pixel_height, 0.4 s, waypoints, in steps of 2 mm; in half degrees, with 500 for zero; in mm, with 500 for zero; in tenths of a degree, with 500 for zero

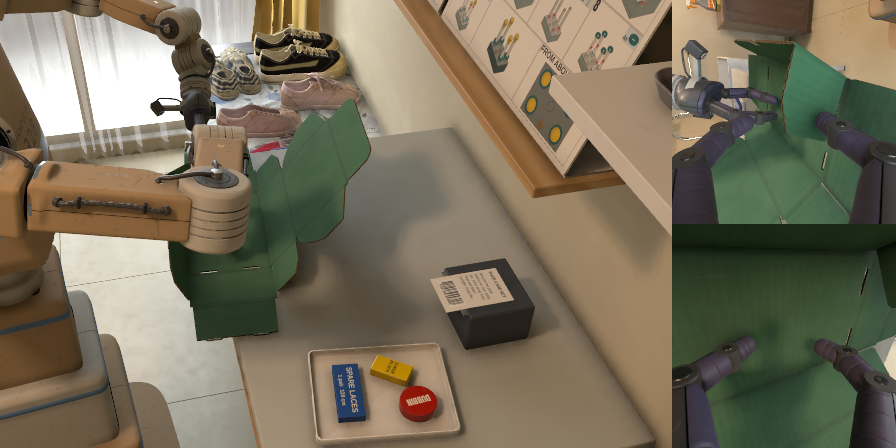R -171 991 1161, 0 88 47, -14 -46 88, 51, tips 0 -33 145, 0 34 147. L -233 948 1285, 12 46 -88, -19 88 43, 53, tips 0 35 146, 0 -35 147. Base. Camera 1873, 2 65 76, 100 -2 0

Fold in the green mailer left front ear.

R226230437500500501521t500479502i500500500 L190188457518524488499t500500500i500501500 B500500500
